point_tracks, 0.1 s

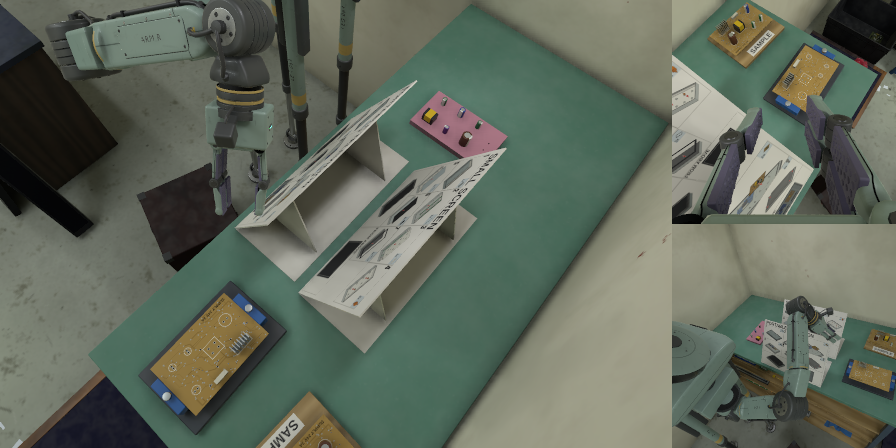R -146 -36 653, -10 87 48, -99 -12 2, 43. Base. Camera 925, 3 -39 -92
0: (239.8, 123.1, 0.595)
1: (260.9, 202.0, 0.653)
2: (220.5, 197.2, 0.654)
base: (0.000, 0.000, 0.000)

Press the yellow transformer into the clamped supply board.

0: (261.5, 93.8, 0.603)
1: (287.0, 173.5, 0.657)
2: (246.2, 173.4, 0.655)
